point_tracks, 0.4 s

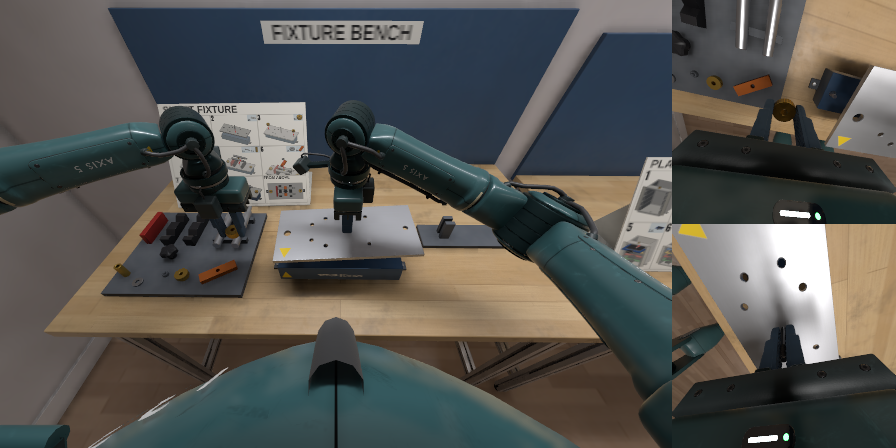R 24 1 494, 1 66 75, 5 -75 66, 7. L -217 13 491, 0 70 72, 100 0 1, 28. Base. Head 0 46. Camera 493, 0 -70 -72
0: (347.7, 177.6, 0.404)
1: (346.1, 228.6, 0.485)
2: (346.4, 218.8, 0.503)
10: (209.5, 182.3, 0.405)
11: (242.9, 229.3, 0.492)
12: (219.8, 229.4, 0.491)
base: (0.000, 0.000, 0.000)
head: (0.000, 0.798)

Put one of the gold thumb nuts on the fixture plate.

0: (339.7, 189.8, 0.424)
1: (339.0, 237.0, 0.504)
2: (339.3, 230.1, 0.518)
10: (209.1, 182.5, 0.404)
11: (236.1, 229.5, 0.491)
12: (226.1, 229.5, 0.490)
head: (0.002, 0.797)
